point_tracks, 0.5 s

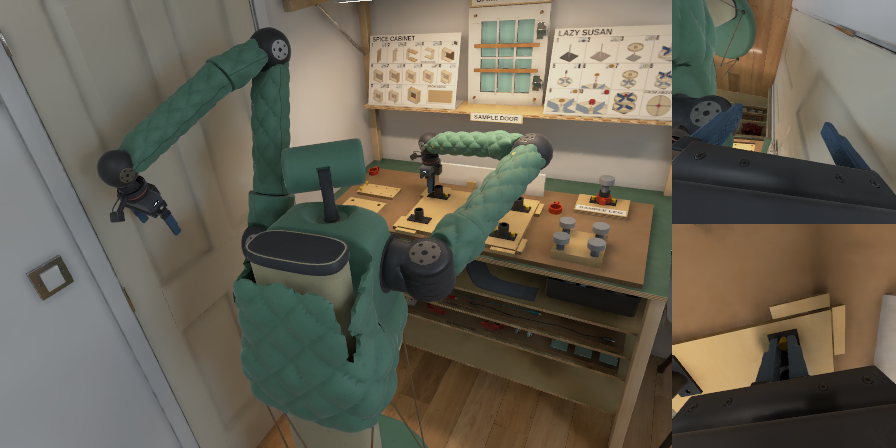R 402 -147 1938, 14 85 51, 53 -50 68, 12. L -471 -1 1228, 16 61 77, -88 -27 40, 110. Base. Camera 991, -14 -85 -51
0: (429.3, 162.0, 1.877)
1: (428.8, 189.8, 1.927)
2: (431.8, 186.4, 1.949)
10: (136.2, 193.0, 1.135)
11: (141.3, 216.3, 1.254)
12: (176.5, 229.6, 1.202)
base: (0.000, 0.000, 0.000)

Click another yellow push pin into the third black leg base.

0: (429.5, 166.0, 1.885)
1: (429.5, 192.9, 1.940)
2: (431.4, 190.7, 1.954)
10: (136.1, 193.0, 1.134)
11: (141.2, 216.3, 1.253)
12: (176.4, 229.6, 1.201)
